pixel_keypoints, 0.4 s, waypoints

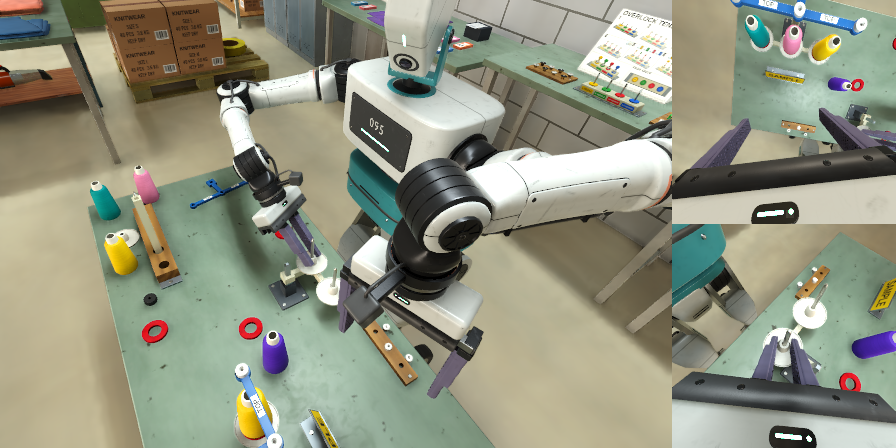R -60 79 871, 47 80 38, -46 59 -67, 24. L 70 169 478, -6 71 70, -79 -47 40, 128. Base. Camera 1499, 6 -71 -70

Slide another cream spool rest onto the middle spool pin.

R449488501480537507468560496 L570614500 B500500500
